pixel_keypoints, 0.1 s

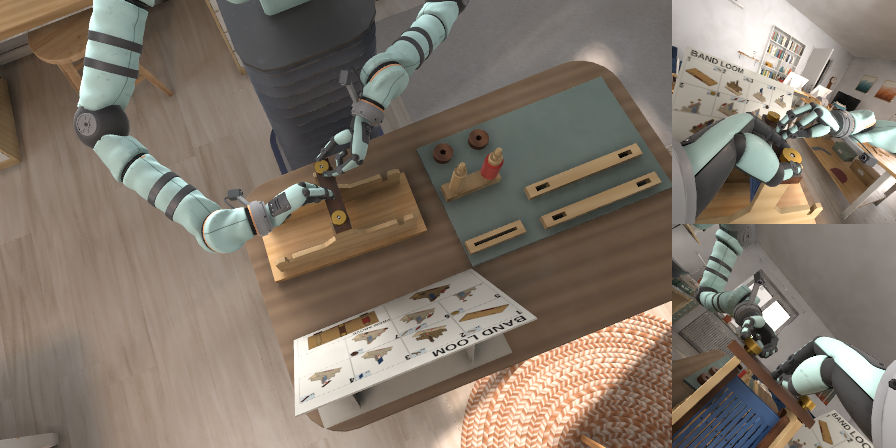R -23 -53 959, 74 -5 67, 57 -48 -67, 0, tips 10 44 101, 18 44 106, 3 49 109. L -23 -112 968, -83 47 31, -37 -87 32, 10, tips 13 -24 104, 13 -56 105, 6 -37 54. Base. Camera 1117, -10 -30 -95

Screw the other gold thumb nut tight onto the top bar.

R437461511485464511491456512t503496501i499492498m500488495 L541368498485406498489419501t506459475i509542473m500499499 B500500500
